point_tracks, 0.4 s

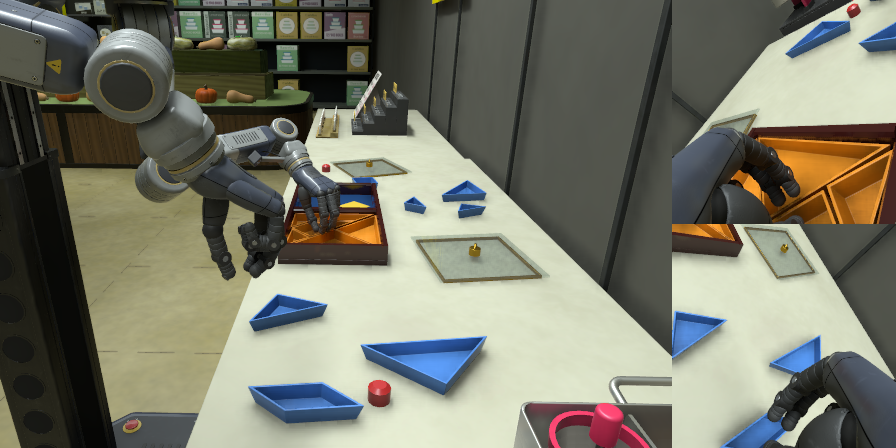R -110 48 561, -8 95 31, 82 -11 56, 14, tips 15 32 124, 23 61 126, 7 61 125, -10 40 66, -22 39 59. L -35 7 1078, 13 97 19, -69 -5 73, 14, tips 15 -33 124, 24 -61 125, 6 -62 125, -10 -41 64, -22 -40 57. Base. Camera 445, 1 -93 -36
0: (242.4, 162.6, 0.523)
1: (226.4, 266.8, 0.551)
2: (253.6, 262.0, 0.570)
3: (0.015, 0.032, 0.124)
4: (0.023, 0.061, 0.126)
5: (0.007, 0.061, 0.125)
6: (-0.010, 0.040, 0.066)
7: (-0.022, 0.039, 0.059)
10: (311.6, 172.7, 1.055)
11: (314.2, 225.6, 1.090)
12: (324.3, 226.4, 1.065)
13: (0.015, -0.033, 0.124)
14: (0.024, -0.061, 0.125)
15: (0.006, -0.062, 0.125)
16: (-0.010, -0.041, 0.064)
17: (-0.022, -0.040, 0.057)
base: (0.000, 0.000, 0.000)

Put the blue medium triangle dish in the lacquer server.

0: (242.5, 162.6, 0.523)
1: (226.6, 266.7, 0.551)
2: (253.5, 262.1, 0.570)
4: (0.023, 0.060, 0.125)
6: (-0.010, 0.040, 0.065)
7: (-0.021, 0.039, 0.059)
10: (311.6, 170.3, 1.052)
11: (314.1, 223.4, 1.088)
12: (324.3, 224.2, 1.063)
14: (0.023, -0.062, 0.125)
16: (-0.010, -0.041, 0.066)
17: (-0.022, -0.039, 0.059)
